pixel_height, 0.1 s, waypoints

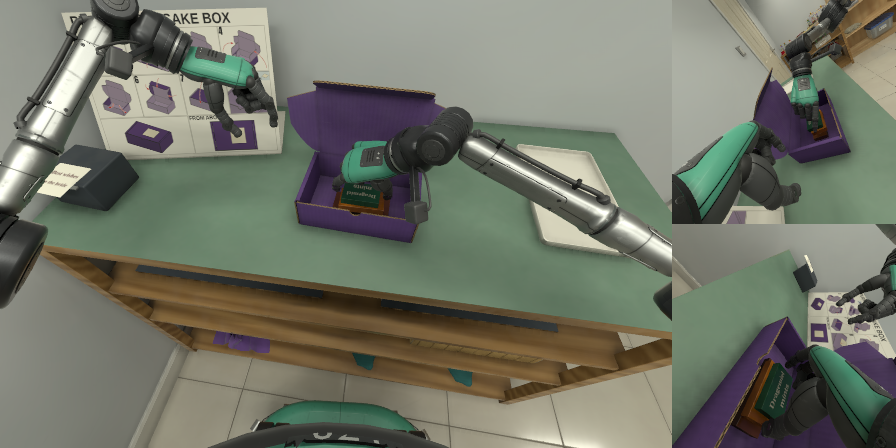R 48 414 399, 7 93 37, -98 -1 21, 58, tips 15 -3 124, 15 97 125, 6 43 74, -10 40 66, -21 39 60. L -147 300 452, 20 98 2, -97 21 -12, 34, tips 15 -13 124, 15 -80 125, 6 -44 75, -10 -40 66, -21 -39 60. Base. Head 3 47. Camera 470, 0 79 61, 100 0 0

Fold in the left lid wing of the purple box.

R361187067500500500501t500500500i500500500m500500500r500500499l500501500 L253124170500501501501t500500500i501500501m500500499r500500499l500501499 B500500501 E501500
